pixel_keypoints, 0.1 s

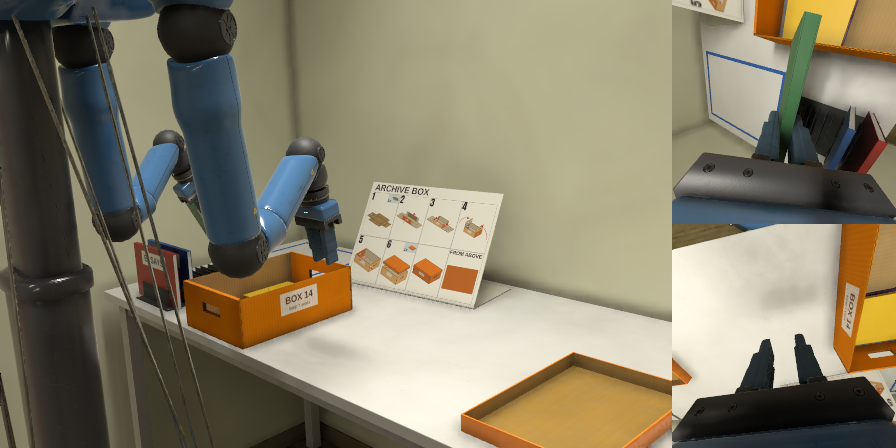R -23 68 1537, 17 93 33, -68 -13 72, 30. L -323 -27 1902, 41 75 52, -61 64 -46, 16. Base. Camera 617, -5 -97 -22

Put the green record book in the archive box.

R478467500496549500481543500 L367435480390489484395481480 B500500500
